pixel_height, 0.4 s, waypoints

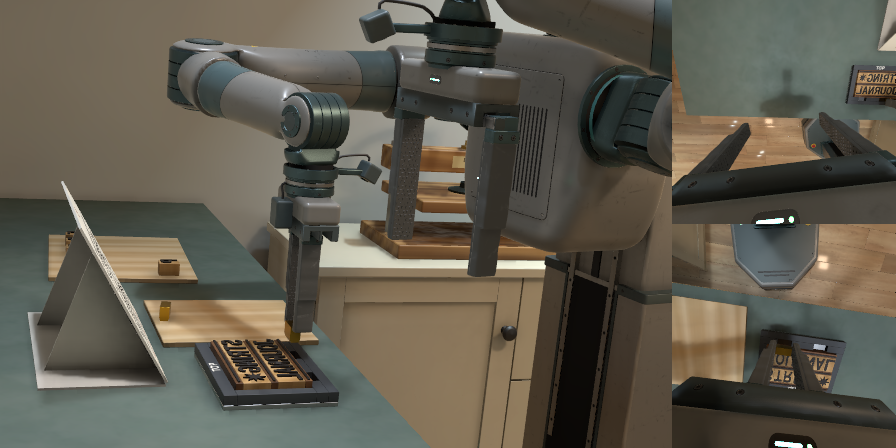R -14 398 1314, 0 100 0, 31 0 -95, 29. L 115 206 954, 0 100 0, -47 0 89, 128. Base. Camera 467, 2 20 98, 100 -9 0

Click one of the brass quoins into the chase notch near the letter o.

R298323061502500501492 L438243261 B500500500
